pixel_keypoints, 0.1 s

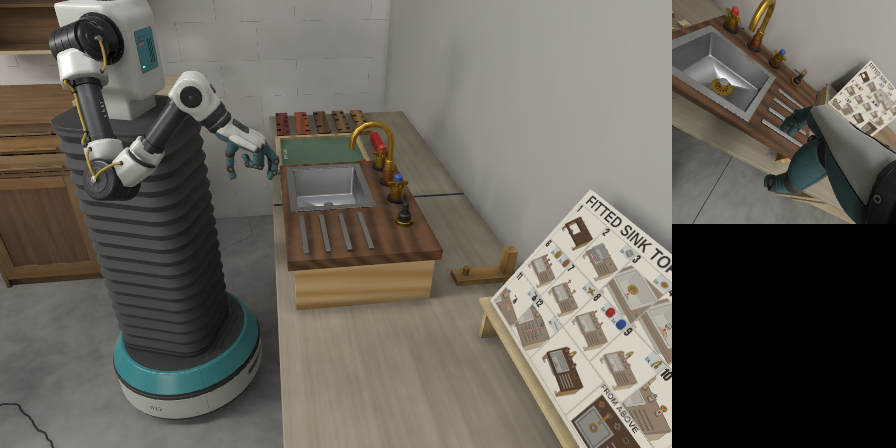R -197 -118 1102, -2 84 53, 99 -5 10, 70, tips 15 5 124, 24 89 125, 7 89 125, -10 40 66, -21 39 60. Base. Camera 786, 1 -84 -54

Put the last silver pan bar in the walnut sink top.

done
